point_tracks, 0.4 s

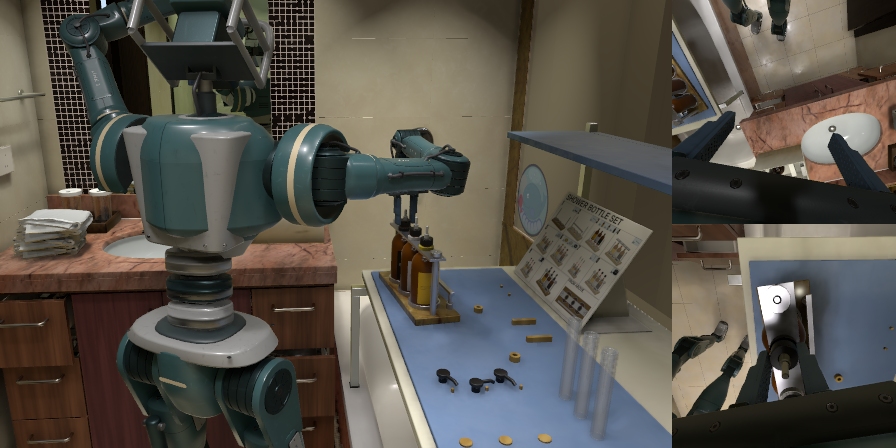R 185 -13 1502, 1 96 29, 96 -9 28, 31. L -310 -355 1391, 0 96 28, -90 -12 41, 110. Base. Camera 1462, 0 -96 -28
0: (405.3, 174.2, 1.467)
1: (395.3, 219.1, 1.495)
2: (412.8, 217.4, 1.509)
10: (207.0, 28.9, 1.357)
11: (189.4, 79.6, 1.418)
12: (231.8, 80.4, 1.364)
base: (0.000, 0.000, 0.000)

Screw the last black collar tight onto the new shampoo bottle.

0: (405.1, 179.1, 1.471)
1: (396.7, 222.0, 1.514)
2: (411.1, 224.0, 1.495)
10: (207.9, 29.0, 1.359)
11: (190.2, 79.7, 1.419)
12: (232.6, 80.5, 1.366)
